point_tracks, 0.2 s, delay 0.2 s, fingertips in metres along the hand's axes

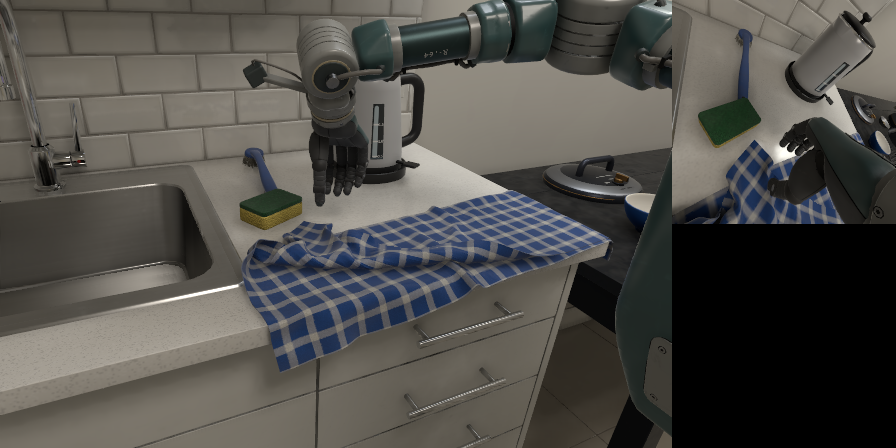R -16 -51 731, -8 94 33, 24 -31 92, 50, tips 15 14 124, 21 79 126, 4 80 125, -12 80 122, -28 82 109. Camera 354, 3 -90 -44
0: (330.8, 112.3, 0.691)
1: (318.7, 196.2, 0.699)
2: (330.4, 185.3, 0.763)
3 thumb: (0.015, 0.014, 0.124)
4 index: (0.021, 0.079, 0.126)
5 middle: (0.004, 0.080, 0.125)
6 ring: (-0.012, 0.080, 0.122)
7 little: (-0.028, 0.082, 0.109)

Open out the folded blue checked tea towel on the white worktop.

0: (317.3, 108.0, 0.676)
1: (312.7, 194.1, 0.697)
2: (318.4, 178.0, 0.760)
3 thumb: (0.015, 0.015, 0.124)
5 middle: (0.004, 0.079, 0.125)
